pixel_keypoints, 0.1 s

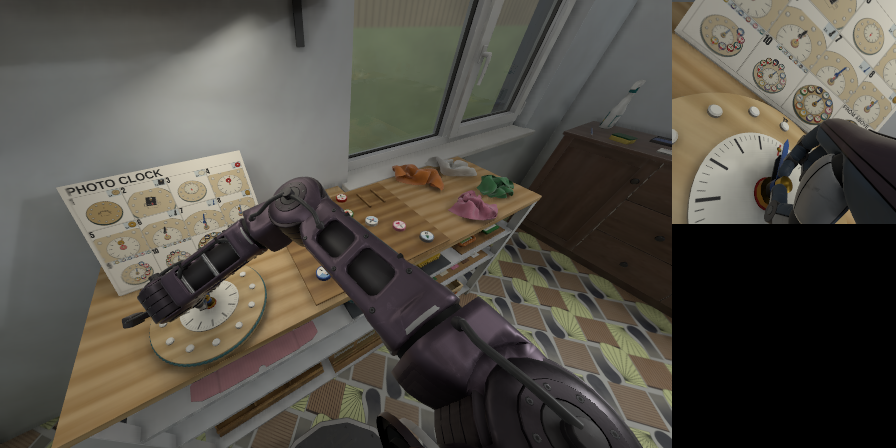R -318 183 549, -2 71 70, -34 -67 67, 3, tips 14 27 91, 16 47 93, 5 38 53, -8 36 47, -19 35 43. Base. Camera 555, 0 -74 -67

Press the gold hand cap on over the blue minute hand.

R349568507371614510371605501t504525482i507473476m500500500r500500500l501500501 B500500500
